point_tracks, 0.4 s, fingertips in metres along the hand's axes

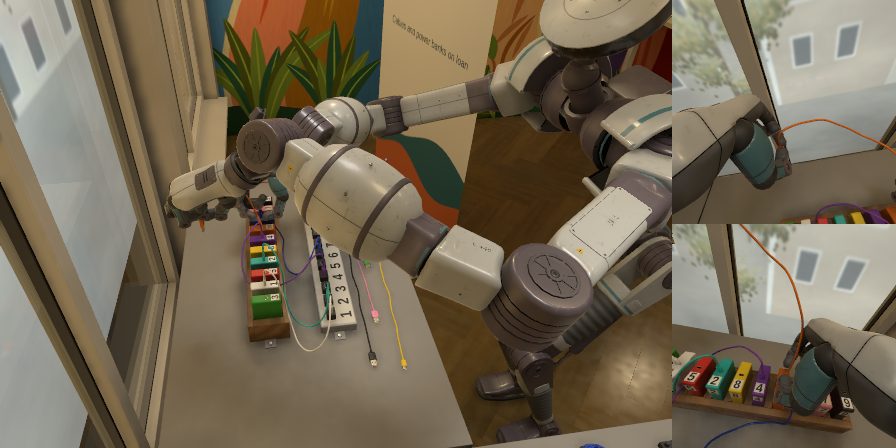R -185 -10 1246, -5 96 27, -100 -5 -2, 5, tips 24 40 133, 26 76 135, 8 54 93. L -253 -6 961, -17 53 83, 95 -14 28, 0, tips 24 -46 133, 28 -68 135, 9 -56 79. Base. Camera 880, 0 -79 -61
0: (259.5, 169.9, 1.214)
1: (263.9, 219.2, 1.246)
2: (253.6, 218.7, 1.245)
3 thumb: (0.024, 0.040, 0.133)
4 index: (0.026, 0.076, 0.135)
5 middle: (0.008, 0.054, 0.093)
10: (196.2, 181.0, 0.862)
11: (205.3, 218.9, 0.964)
12: (194.3, 220.4, 0.958)
13 thumb: (0.024, -0.046, 0.133)
14 index: (0.028, -0.068, 0.135)
15 middle: (0.009, -0.056, 0.079)
base: (0.000, 0.000, 0.000)

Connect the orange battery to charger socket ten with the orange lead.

0: (257.5, 169.2, 1.214)
1: (261.4, 218.5, 1.246)
2: (253.1, 218.1, 1.246)
3 thumb: (0.024, 0.045, 0.133)
4 index: (0.027, 0.071, 0.135)
10: (196.2, 181.1, 0.862)
11: (205.5, 218.9, 0.964)
12: (194.2, 220.4, 0.958)
13 thumb: (0.027, -0.068, 0.120)
14 index: (0.033, -0.046, 0.119)
